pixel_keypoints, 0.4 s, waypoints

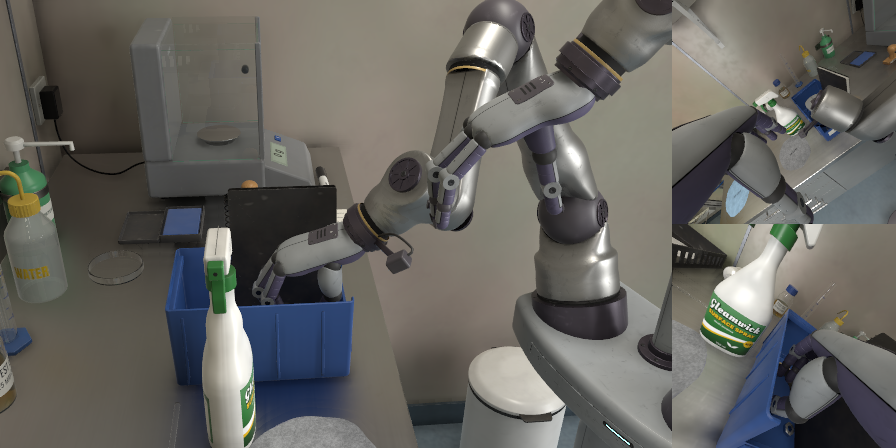R -55 129 951, -20 85 48, -98 -17 -9, 30, tips 17 28 137, 25 74 138, 5 75 138, -14 75 134. L 170 -22 755, -1 87 48, 100 -1 5, 106, tips 17 12 136, 28 -115 137, 6 -116 138, -18 -116 134. Camera 643, 1 -87 -48

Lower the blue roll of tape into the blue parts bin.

R520366456526496462486494455t500500500i500500500m500500500r500499500 L672306500
